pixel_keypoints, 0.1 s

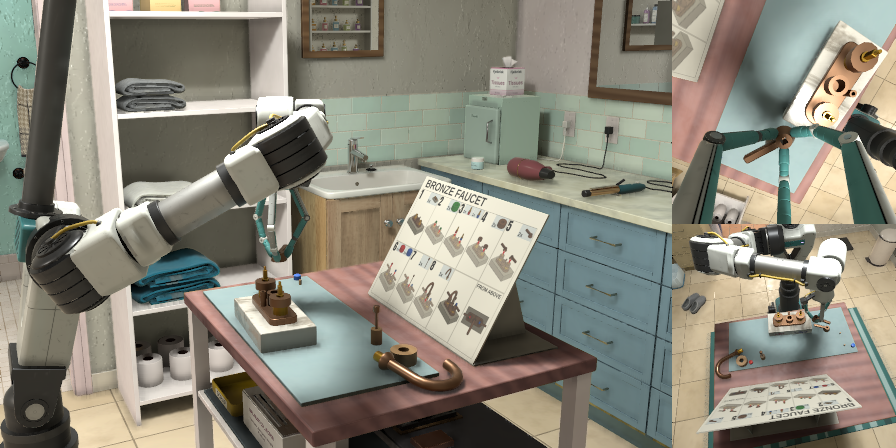R -121 64 1585, 1 97 25, -94 10 -34, 21, tips 0 -16 198, 15 8 198, -15 9 199. Base. Camera 581, -1 -97 -25

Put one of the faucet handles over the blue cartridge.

R434451472441534474430537472t500508498i486492495m515492495 B500500500
